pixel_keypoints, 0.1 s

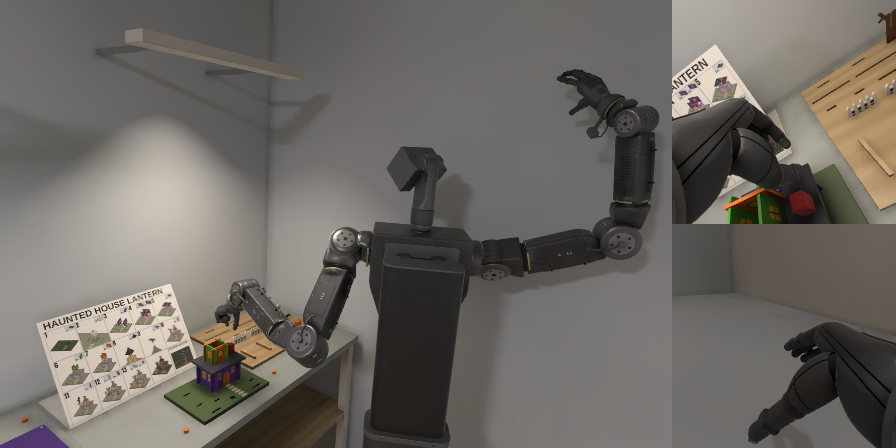R 629 -351 1133, -16 -16 97, -40 -89 -21, 81, tips 13 -10 103, 18 89 104, 3 90 105, -11 90 102, -24 88 86. L -353 340 1399, -1 92 39, 84 22 -49, 12, tips 13 -22 105, 13 -57 106, 5 -37 62, -8 -34 55, -18 -32 49. Base. Camera 818, 6 -98 -21

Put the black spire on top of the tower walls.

R763296500734333500723280500i500500500m500500500r500500500l500500500 L406599540413646539404640542t500500500i500500500m500501501r500500500l500500500 B500500500
